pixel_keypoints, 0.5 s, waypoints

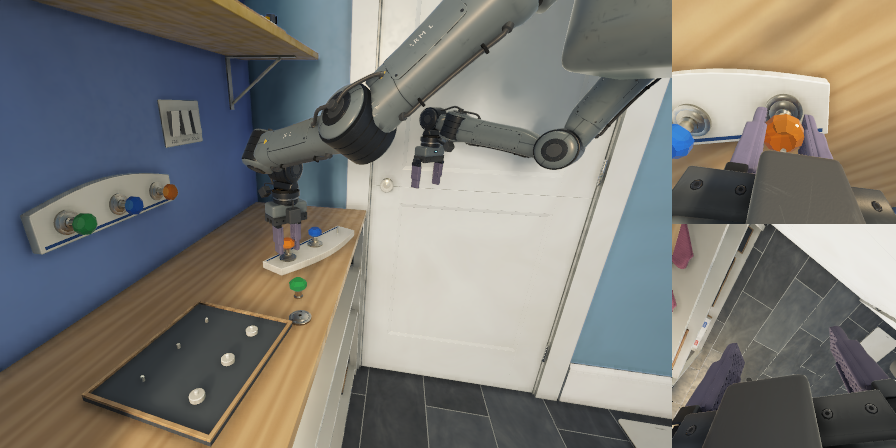R 309 -142 1095, -2 94 35, 83 -18 53, 94. L -127 59 835, -2 94 35, -80 19 -57, 37. Base. Camera 405, 2 -94 -35

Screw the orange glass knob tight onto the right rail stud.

R592384500 L449469500439539495463530504 B500500500
